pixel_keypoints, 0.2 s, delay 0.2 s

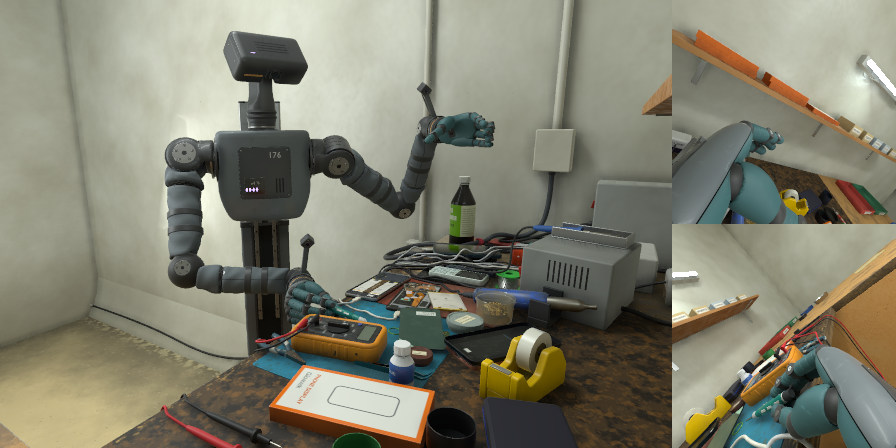R -9 154 803, 74 20 -64, -65 -2 -76, 2, tips 14 37 124, 24 55 126, 6 53 125, -10 42 57, -22 41 52. L 249 -188 903, -39 44 -81, -86 13 49, 96, tips 15 12 123, 21 -106 124, 4 -106 125, -13 -107 122, -28 -104 102. Camera 342, -1 -98 -22

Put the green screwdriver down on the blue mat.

R451595500499622503489624497t500499500i500501500m500502500r500500500l500500500 L627343500591373500647353500
